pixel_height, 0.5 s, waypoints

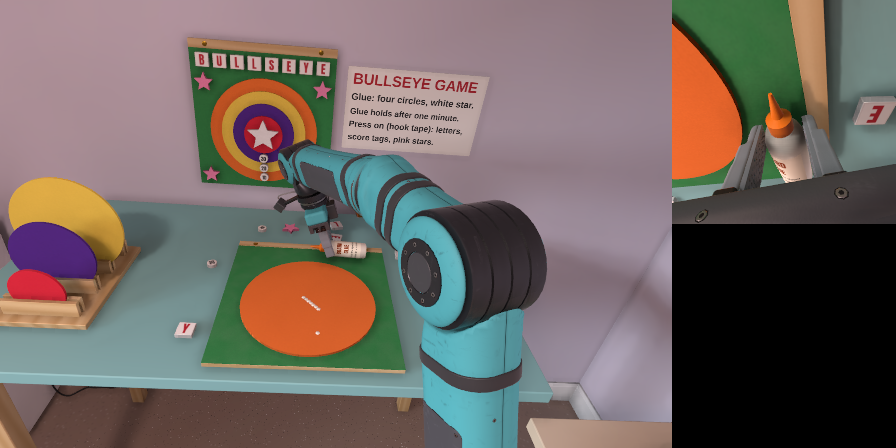R 28 563 822, 35 93 -8, -2 9 100, 36. Camera 600, 4 52 86, 100 -8 0

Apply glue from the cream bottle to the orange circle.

R328247033499500500532
